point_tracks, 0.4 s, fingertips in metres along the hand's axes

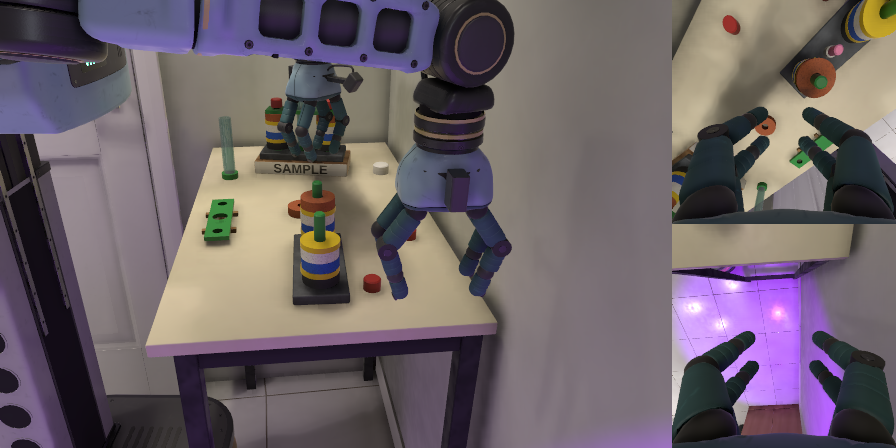R 98 50 519, 0 90 44, 100 -3 5, 59, tips 19 -37 131, 19 37 131, -19 37 131, -19 -38 131. L -34 -126 856, 0 90 44, -66 33 -67, 35, tips 19 27 132, 19 -24 132, -19 -25 132, -19 25 132. Base. Camera 424, 0 -90 -44
0: (444.6, 157.4, 0.466)
1: (394.4, 274.6, 0.518)
2: (473.3, 271.9, 0.521)
3 thumb: (0.019, -0.037, 0.131)
4 index: (0.019, 0.037, 0.131)
5 middle: (-0.019, 0.037, 0.131)
6 ring: (-0.019, -0.038, 0.131)
10: (312.6, 69.5, 0.804)
11: (302.0, 149.3, 0.838)
12: (325.3, 141.6, 0.875)
13 thumb: (0.019, 0.027, 0.132)
14 index: (0.019, -0.024, 0.132)
15 middle: (-0.019, -0.025, 0.132)
16 ring: (-0.019, 0.025, 0.132)
base: (0.000, 0.000, 0.000)

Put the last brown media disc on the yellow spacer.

0: (444.3, 156.5, 0.467)
1: (394.0, 273.7, 0.518)
2: (473.2, 271.0, 0.522)
3 thumb: (0.019, -0.038, 0.131)
4 index: (0.019, 0.038, 0.131)
5 middle: (-0.019, 0.038, 0.131)
6 ring: (-0.019, -0.039, 0.131)
10: (302.2, 97.7, 0.897)
11: (287.2, 170.4, 0.923)
12: (320.0, 158.6, 0.978)
13 thumb: (0.018, 0.040, 0.131)
14 index: (0.019, -0.040, 0.131)
15 middle: (-0.019, -0.040, 0.131)
16 ring: (-0.019, 0.040, 0.131)
